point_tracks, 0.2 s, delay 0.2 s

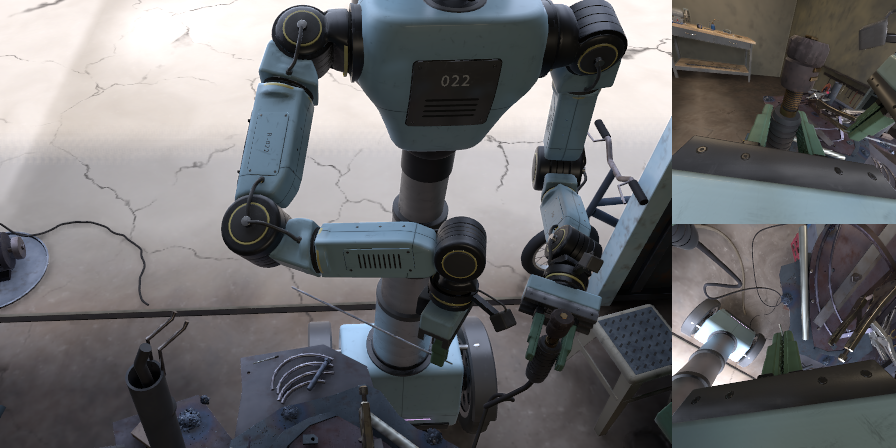R 162 205 929, -4 82 57, -50 48 -72, 3. L 315 199 894, -41 73 -54, -91 -31 27, 33. Camera 989, 0 -68 -73
0: (450.1, 296.6, 0.861)
1: (441.3, 349.7, 0.938)
2: (435.8, 358.9, 0.921)
10: (561.3, 291.6, 0.959)
11: (527.4, 348.9, 0.901)
12: (562.6, 361.8, 0.887)

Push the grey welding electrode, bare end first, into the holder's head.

0: (499.4, 259.9, 0.813)
1: (486.8, 312.6, 0.899)
2: (477.6, 318.9, 0.889)
10: (561.3, 291.2, 0.958)
11: (538.2, 352.5, 0.897)
12: (551.7, 357.4, 0.891)
